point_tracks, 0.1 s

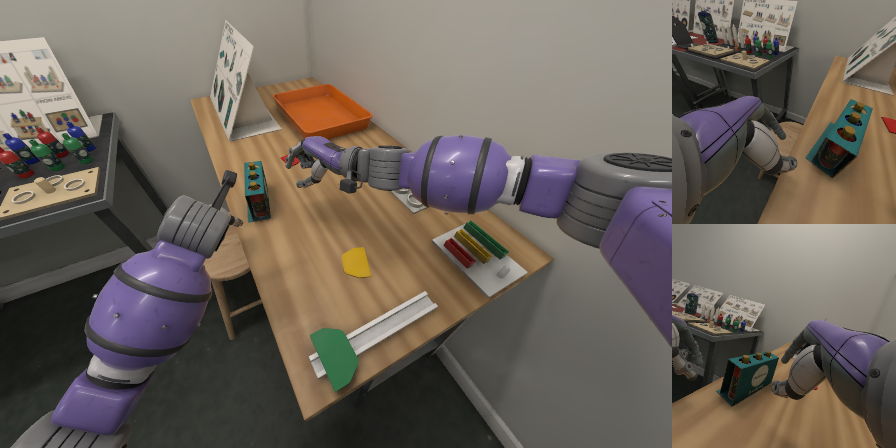R -91 -113 570, -63 37 68, -49 -87 2, 19, tips 15 24 124, 15 72 126, 6 43 74, -10 40 66. L -238 -9 558, 23 13 96, 94 24 -26, 19, tips 15 -23 125, 15 -72 125, 6 -43 72, -10 -40 65. Base. Head -11 48. Camera 1266, 0 -67 -74
0: (327.2, 141.4, 0.488)
1: (299.0, 180.3, 0.570)
2: (290.5, 165.2, 0.570)
3: (0.015, 0.024, 0.124)
4: (0.015, 0.072, 0.126)
5: (0.006, 0.043, 0.074)
6: (-0.010, 0.040, 0.066)
10: (183.3, 208.7, 0.442)
11: (234.8, 220.9, 0.553)
12: (220.2, 216.7, 0.563)
13: (0.015, -0.023, 0.125)
14: (0.015, -0.072, 0.125)
15: (0.006, -0.043, 0.072)
16: (-0.010, -0.040, 0.065)
base: (0.000, 0.000, 0.000)
head: (-0.200, 0.839)

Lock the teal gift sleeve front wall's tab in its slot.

0: (327.2, 141.5, 0.488)
1: (299.1, 180.4, 0.570)
2: (290.5, 165.2, 0.571)
3: (0.015, 0.023, 0.124)
5: (0.006, 0.043, 0.075)
10: (150.5, 201.0, 0.400)
11: (213.0, 215.9, 0.511)
12: (198.3, 211.7, 0.521)
13: (0.015, -0.024, 0.125)
14: (0.015, -0.070, 0.125)
15: (0.006, -0.043, 0.074)
